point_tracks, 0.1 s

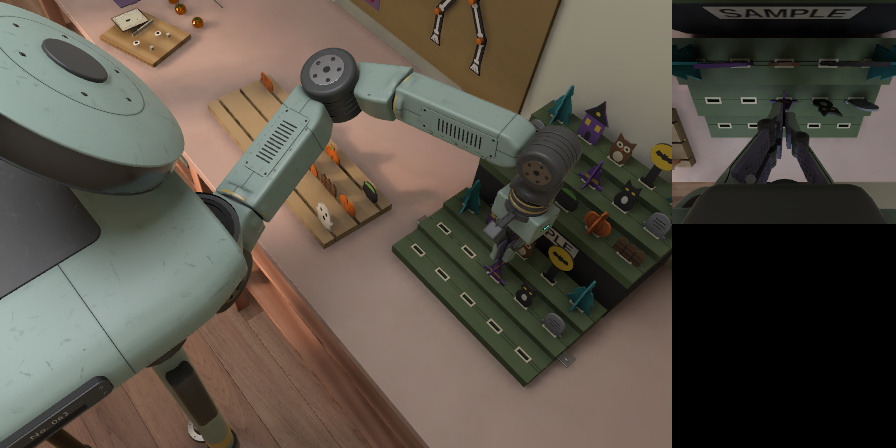R 295 46 1028, 0 56 83, 61 66 -44, 2. Base. Camera 1800, 1 -56 -83
0: (523.5, 209.4, 0.929)
1: (500.3, 245.4, 1.033)
2: (509.7, 254.1, 1.023)
base: (0.000, 0.000, 0.000)

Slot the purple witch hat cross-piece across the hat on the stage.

0: (520.6, 215.6, 0.943)
1: (498.5, 251.0, 1.047)
2: (506.8, 258.7, 1.038)
